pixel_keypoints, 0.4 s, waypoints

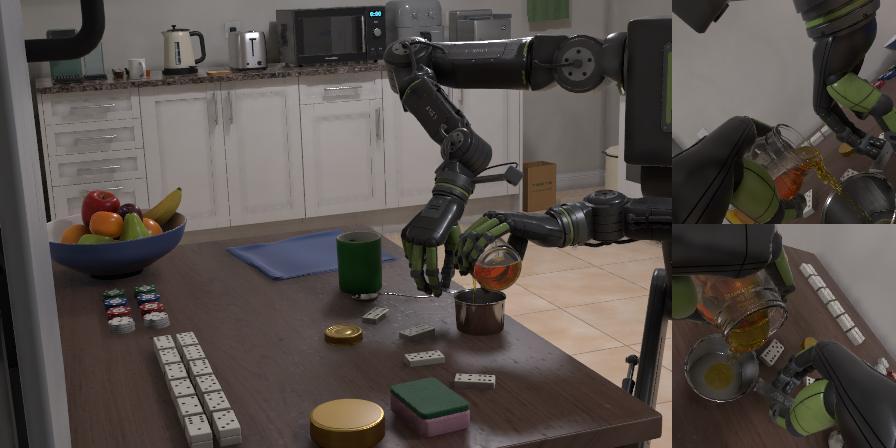R 162 96 1491, 5 97 24, -68 21 -70, 15, tips 15 31 124, 23 60 126, 6 61 125, -10 42 59, -21 41 53. L 199 69 1380, -64 77 -7, 73 63 26, 34, tips 17 -13 123, 25 -66 124, 10 -59 127, -12 -67 121, -27 -74 109. Camera 507, -4 -97 -24

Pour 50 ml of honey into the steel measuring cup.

R599479500604587497597591503t500505499i499496499m500498499r500500501l500500500 L684474500643580498625555501t503456488i494525491m496519491r500504499l499503500
